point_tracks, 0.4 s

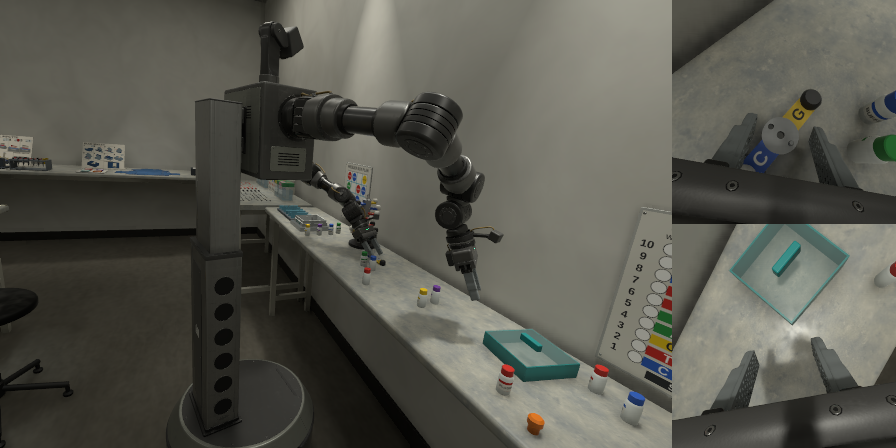R 358 171 854, 29 96 5, -43 18 -89, 58. L 168 125 1406, 46 86 -21, -61 14 -78, 58. Base. Camera 467, 9 -97 -24
0: (461.7, 245.1, 0.847)
1: (475.0, 284.4, 0.888)
2: (473.3, 295.2, 0.819)
10: (361.1, 228.1, 1.431)
11: (369.9, 254.5, 1.375)
12: (379.4, 250.7, 1.436)
base: (0.000, 0.000, 0.000)

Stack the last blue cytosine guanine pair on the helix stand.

0: (461.5, 244.9, 0.848)
1: (474.8, 284.2, 0.889)
2: (473.1, 294.9, 0.820)
10: (360.9, 230.5, 1.433)
11: (369.7, 257.0, 1.378)
12: (379.2, 253.1, 1.438)
